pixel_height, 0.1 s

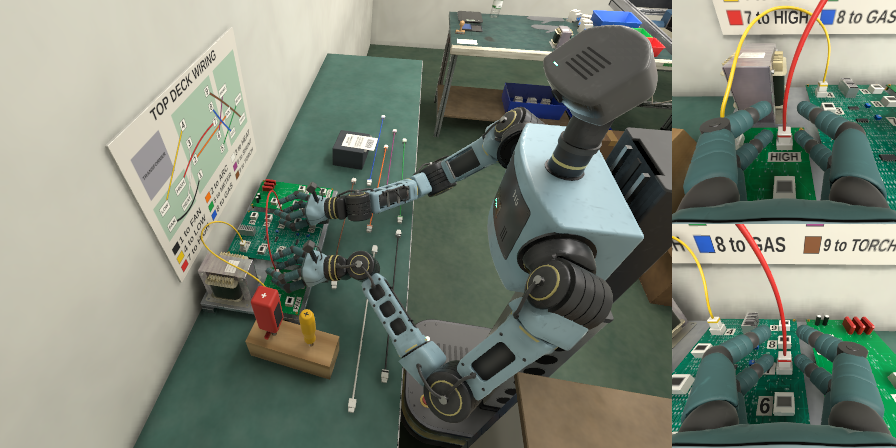R -152 738 741, -95 26 17, 18 -1 98, 26, tips 18 -21 131, 19 21 131, -19 20 130, -19 -20 131. L -148 739 542, -95 26 18, 19 1 98, 26, tips 19 21 131, 19 -21 131, -19 -21 131, -19 20 131. Base. Camera 822, 0 73 68, 100 0 0

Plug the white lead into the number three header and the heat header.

R285207101500500500501t500500500i500499500m500502501r500499501 L279264100500501500501t500500500i500500500m500500500r500500500 B500500500
